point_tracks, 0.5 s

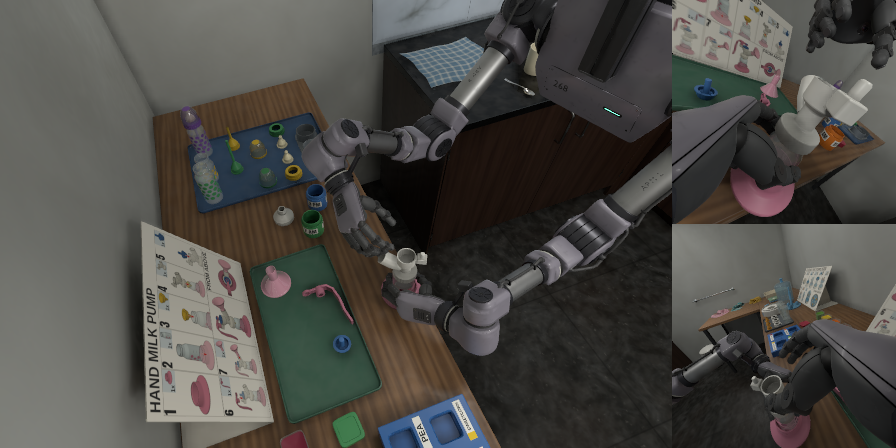R 111 21 843, 79 51 33, -22 75 -62, 56, tips 15 11 124, 24 82 125, 5 82 125, -14 82 121, -36 83 109. L 164 130 956, -9 -45 89, 99 -15 3, 46, tips 15 -17 124, 23 -77 125, 5 -78 125, -11 -40 61, -27 -37 56. Base. Camera 1733, -7 -61 -79
0: (342.9, 203.4, 0.803)
1: (389.7, 219.6, 0.867)
2: (384.7, 247.1, 0.819)
3: (0.015, 0.011, 0.124)
4: (0.024, 0.082, 0.125)
5: (0.005, 0.082, 0.125)
6: (-0.014, 0.082, 0.121)
7: (-0.036, 0.083, 0.109)
10: (416.3, 308.8, 0.850)
11: (416.0, 274.7, 0.957)
12: (389.1, 278.9, 0.955)
13: (0.015, -0.017, 0.124)
14: (0.023, -0.077, 0.125)
15: (0.005, -0.078, 0.125)
16: (-0.011, -0.040, 0.061)
17: (-0.027, -0.037, 0.056)
base: (0.000, 0.000, 0.000)

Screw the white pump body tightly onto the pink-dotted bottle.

0: (342.9, 203.4, 0.803)
1: (389.6, 219.6, 0.866)
2: (384.6, 247.0, 0.819)
7: (-0.035, 0.083, 0.109)
10: (404.7, 314.1, 0.844)
11: (403.0, 279.6, 0.952)
12: (381.4, 283.0, 0.950)
13: (0.015, -0.023, 0.123)
14: (0.023, -0.073, 0.124)
15: (0.005, -0.073, 0.124)
16: (-0.011, -0.042, 0.057)
17: (-0.027, -0.038, 0.052)
